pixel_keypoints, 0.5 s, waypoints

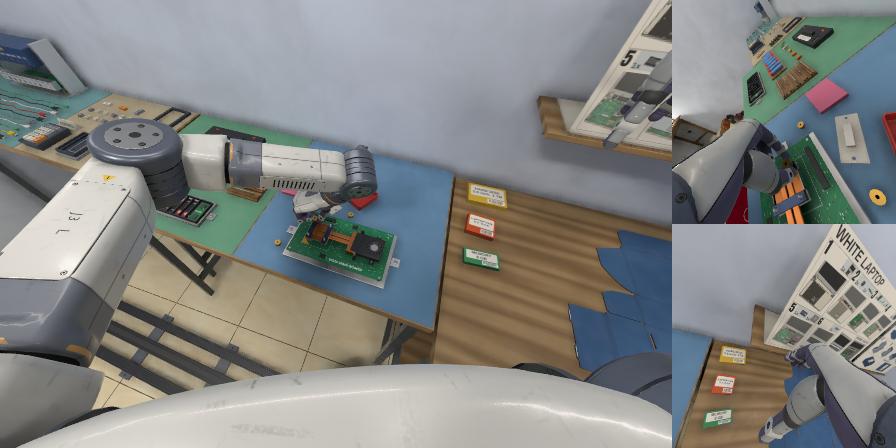R 416 -146 352, 0 59 81, 73 -55 40, 96, tips 15 -12 123, 21 106 124, 4 106 125, -13 107 122, -28 104 102. L -55 -17 637, 0 59 81, 94 28 -20, 3, tips 15 -34 124, 16 -59 125, 6 -44 71, -10 -40 63, -21 -40 57. Base. Head -5 54. Camera 565, 0 -59 -81

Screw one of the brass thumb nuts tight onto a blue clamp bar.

R879189496775373498795326498 L474439500478493496478485503t501488497i502510496m500500494r500499494l500500496 B500500500
